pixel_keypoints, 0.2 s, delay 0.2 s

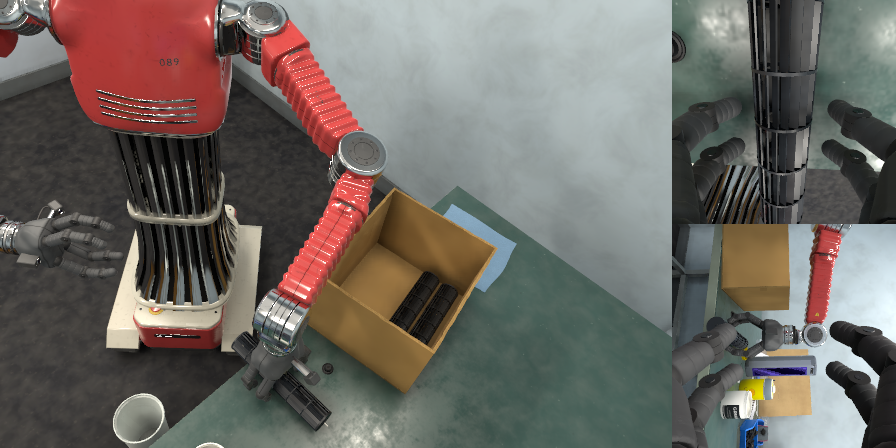R -415 48 888, 99 14 7, 14 -62 -77, 71, tips 18 -44 147, 18 43 147, -18 43 147, -18 -43 147. L -116 292 948, -14 61 78, -66 53 -53, 66, tips 18 41 147, 18 -41 147, -18 -41 147, -18 41 147. Camera 959, 14 -62 -77

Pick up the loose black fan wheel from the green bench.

R205524500278559502267514498t500500500i500501500m500501500r500499500 L442684500425744502454702497t500495500i500505500m500505500r500495500
